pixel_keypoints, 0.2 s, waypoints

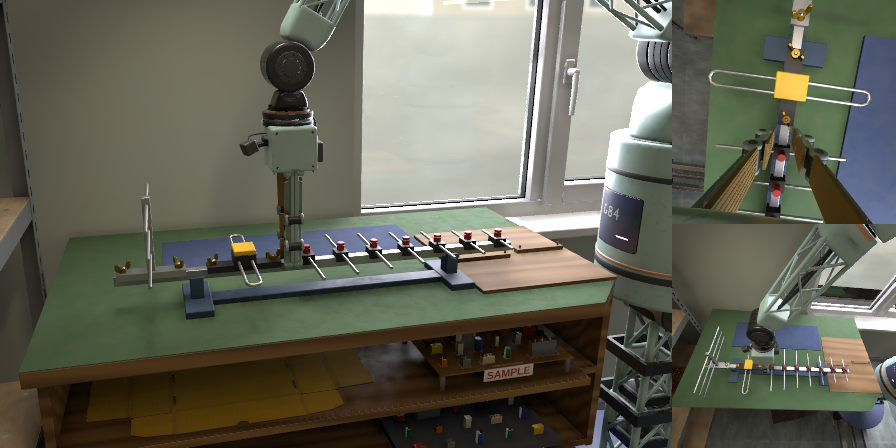R -85 50 1222, 0 96 30, -26 -29 92, 34. Base. Camera 1293, 0 -96 -29

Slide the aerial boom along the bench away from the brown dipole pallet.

R454455503457554503451540503 B500500500
